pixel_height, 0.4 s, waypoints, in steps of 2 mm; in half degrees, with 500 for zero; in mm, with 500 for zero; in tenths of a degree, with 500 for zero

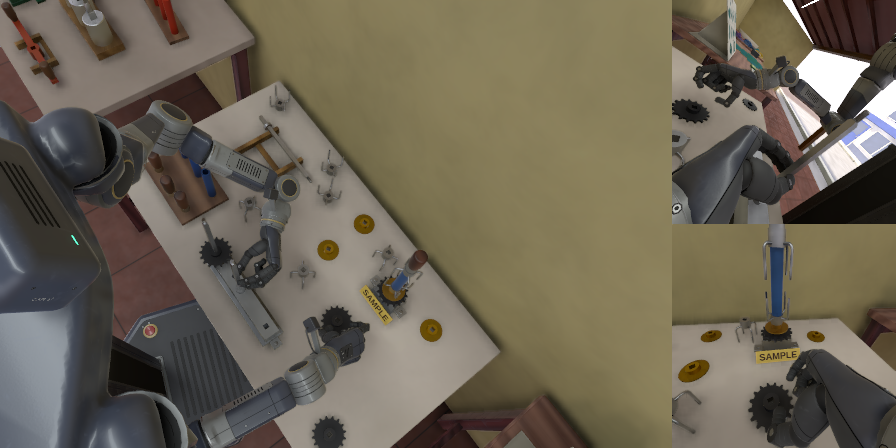R 131 1157 220, -10 84 54, 98 0 18, 24, tips 17 20 107, 16 74 108, 6 43 74, -10 41 66, -21 39 60. L -106 1081 308, -76 17 -63, -64 -1 77, 5, tips 15 -36 124, 23 -56 126, 7 -56 125, -10 -43 56, -21 -40 54. Base. Camera 1946, 9 92 38, 99 -10 0

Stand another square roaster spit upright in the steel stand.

R340324394500500500501t499499501i500500500m500500500r500500499l500500500 L240277432500500500507t500504500i500496500m500496501r500500499l500499499 B500500500
